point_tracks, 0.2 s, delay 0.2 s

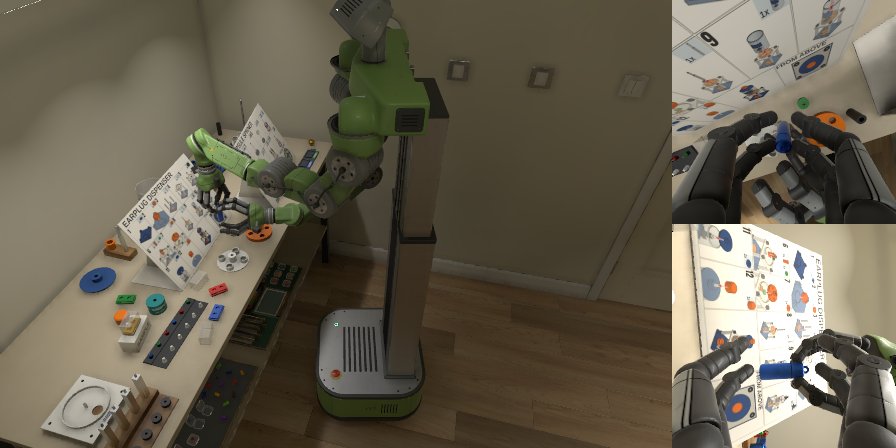R -399 -23 1616, -100 3 -8, 3 -78 -62, 76, tips 18 -46 146, 18 46 147, -18 45 146, -18 -45 146. L -425 -63 1627, 1 77 64, 65 -49 58, 14, tips 18 15 147, 18 -15 147, -18 -16 147, -18 16 147. Base. Camera 1150, -1 -77 -64
0: (256.0, 215.5, 1.626)
1: (223.1, 227.0, 1.645)
2: (219.8, 205.5, 1.586)
3: (0.018, -0.046, 0.146)
4: (0.018, 0.046, 0.147)
5: (-0.018, 0.045, 0.146)
6: (-0.018, -0.045, 0.146)
10: (208.5, 176.9, 1.551)
11: (218.8, 203.0, 1.637)
12: (211.1, 207.5, 1.617)
13: (0.018, 0.015, 0.147)
14: (0.018, -0.015, 0.147)
15: (-0.018, -0.016, 0.147)
16: (-0.018, 0.016, 0.147)
base: (0.000, 0.000, 0.000)

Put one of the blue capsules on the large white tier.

0: (256.0, 215.5, 1.626)
1: (223.1, 227.0, 1.646)
2: (219.7, 205.5, 1.586)
10: (198.8, 169.0, 1.544)
11: (209.7, 195.4, 1.630)
12: (201.8, 199.9, 1.611)
13: (0.018, 0.016, 0.146)
14: (0.018, -0.016, 0.147)
15: (-0.018, -0.009, 0.145)
16: (-0.018, 0.009, 0.145)
